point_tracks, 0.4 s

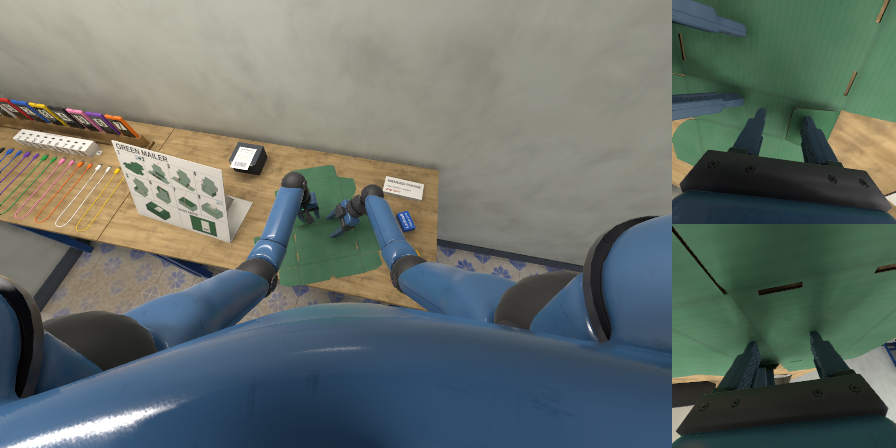R -15 9 953, -61 46 65, 21 88 -43, 70. L -102 -31 954, 12 42 90, -97 23 2, 50. Base. Camera 879, 0 -44 -90
0: (351.2, 210.0, 0.875)
1: (329.0, 215.3, 0.972)
2: (333.6, 235.5, 0.933)
10: (301.5, 199.7, 0.846)
11: (300.3, 217.2, 0.955)
12: (317.6, 213.0, 0.953)
base: (0.000, 0.000, 0.000)

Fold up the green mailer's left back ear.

0: (350.7, 211.0, 0.880)
1: (328.7, 216.1, 0.977)
2: (333.2, 236.3, 0.939)
10: (304.7, 201.3, 0.862)
11: (301.6, 218.5, 0.969)
12: (318.8, 214.8, 0.971)
